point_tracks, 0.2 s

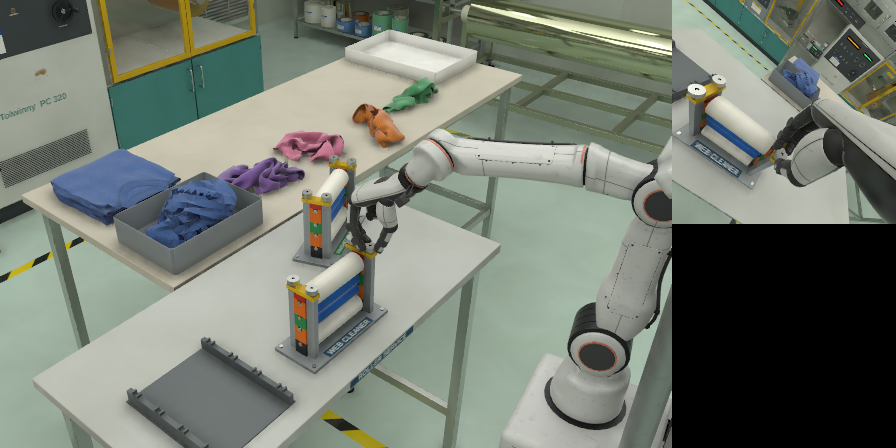R 79 45 1579, -1 83 55, -82 -32 47, 12, tips 18 50 175, 34 83 177, 8 85 178, -14 59 81, -31 59 73. Base. Camera 1103, 0 -84 -54
0: (372.2, 197.4, 1.512)
1: (376.5, 245.5, 1.571)
2: (364.2, 240.7, 1.586)
3: (0.018, 0.050, 0.175)
4: (0.034, 0.083, 0.177)
5: (0.008, 0.085, 0.178)
6: (-0.014, 0.059, 0.081)
7: (-0.031, 0.059, 0.073)
base: (0.000, 0.000, 0.000)

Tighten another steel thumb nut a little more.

0: (372.0, 196.8, 1.513)
1: (374.2, 243.9, 1.574)
2: (366.7, 241.0, 1.584)
3: (0.027, 0.076, 0.166)
4: (0.032, 0.072, 0.173)
5: (0.008, 0.070, 0.171)
6: (-0.014, 0.060, 0.080)
7: (-0.030, 0.059, 0.072)
